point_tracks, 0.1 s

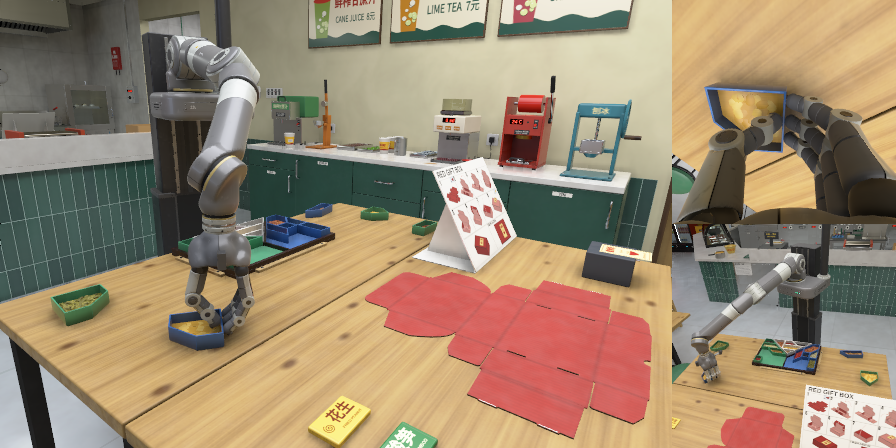R -223 179 831, -5 96 27, 95 -4 30, 2, tips 0 -14 176, 30 11 178, 0 11 178, -30 11 179. Base. Camera 448, 2 -96 -28
0: (219.2, 256.8, 0.799)
1: (214.8, 315.2, 0.828)
2: (226.4, 314.1, 0.835)
3: (0.000, -0.014, 0.176)
4: (0.030, 0.011, 0.178)
5: (0.000, 0.011, 0.178)
6: (-0.030, 0.011, 0.179)
base: (0.000, 0.000, 0.000)

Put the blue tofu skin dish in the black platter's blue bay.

0: (219.2, 256.8, 0.799)
1: (215.3, 315.1, 0.828)
2: (225.9, 314.1, 0.835)
3: (0.000, 0.003, 0.168)
4: (0.030, 0.002, 0.174)
5: (0.000, 0.002, 0.175)
6: (-0.030, 0.001, 0.175)
